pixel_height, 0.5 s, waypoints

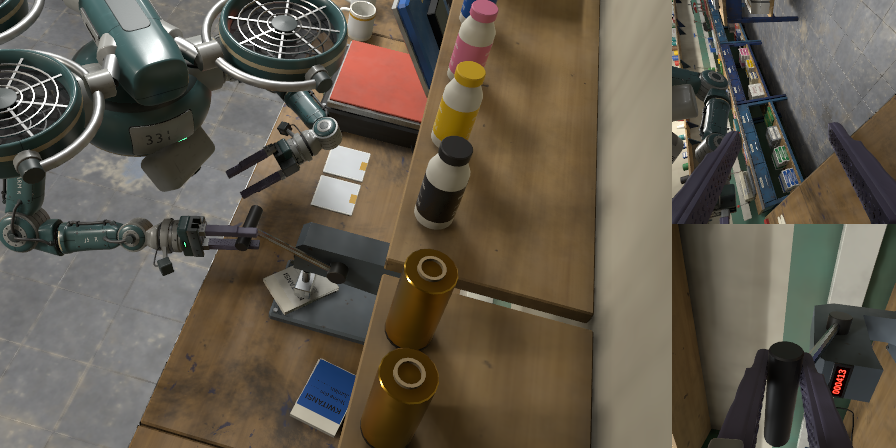R -44 1094 814, 99 -13 -6, 13 99 -3, 26. L -89 1199 1045, -83 38 -40, 34 93 17, 80. Camera 1366, 8 78 62, 99 -11 0

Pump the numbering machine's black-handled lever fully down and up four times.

R258236290505500519474 L238182166500500500500
